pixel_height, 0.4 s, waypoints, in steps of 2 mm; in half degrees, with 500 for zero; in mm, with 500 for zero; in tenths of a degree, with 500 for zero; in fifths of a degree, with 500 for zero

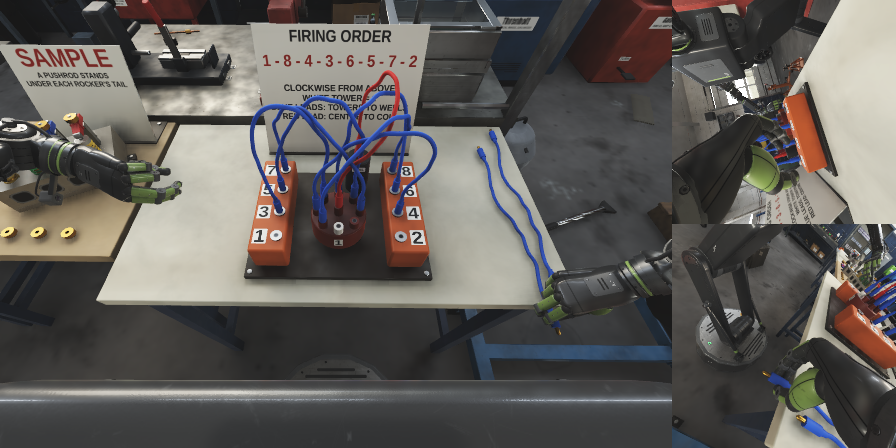R 429 562 145, 1 100 -6, -100 1 -4, 10, tips 15 33 124, 24 59 125, 6 58 125, -10 40 60, -21 41 55. L -339 429 381, 67 50 55, -64 0 77, 40, tips 15 -19 125, 24 -74 125, 6 -74 126, -10 -40 66, -22 -40 59. Base. Head 0 57. Camera 1430, 0 84 54, 100 0 0

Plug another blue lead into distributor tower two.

R549309451517495507490t506544474i496477490m498477487r500501498l500500497 L168179501500500500499t500500500i500500500m500500500r500500500l500500500 B500500500
